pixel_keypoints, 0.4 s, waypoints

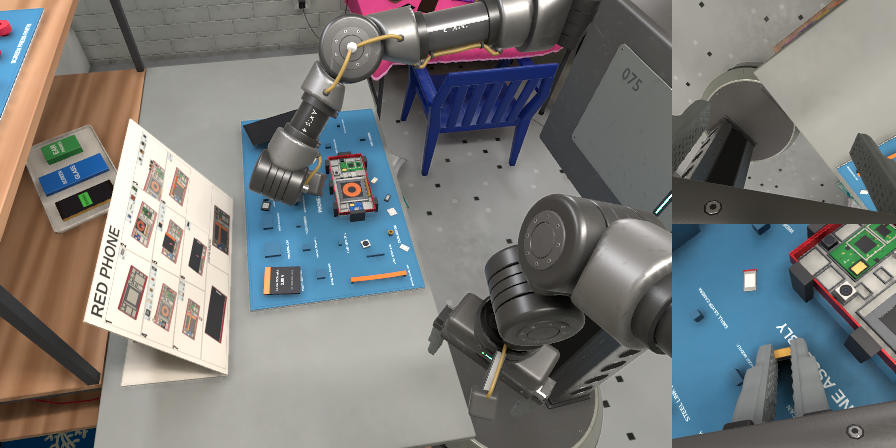R -61 -97 1085, 20 -4 98, 95 26 -18, 13. L 176 189 598, 0 60 80, -76 -52 39, 110. Base. Camera 836, 0 -60 -80

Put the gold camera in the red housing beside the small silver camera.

R461410500468431499478434500 B500500500
